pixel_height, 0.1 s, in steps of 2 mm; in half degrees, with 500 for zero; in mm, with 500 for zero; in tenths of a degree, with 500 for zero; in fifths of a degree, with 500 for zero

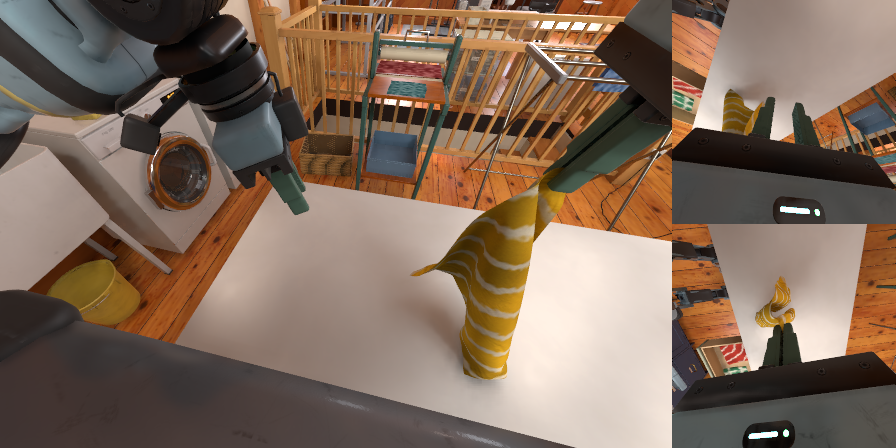R 211 136 172, -8 99 12, 11 -11 99, 2. L -50 204 220, 27 96 6, -20 0 98, 26. Base. Head 12 50. Camera 1314, 0 77 64, 100 0 0

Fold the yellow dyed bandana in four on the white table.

R570164593504497497498 L300205542501509486500 B500500500
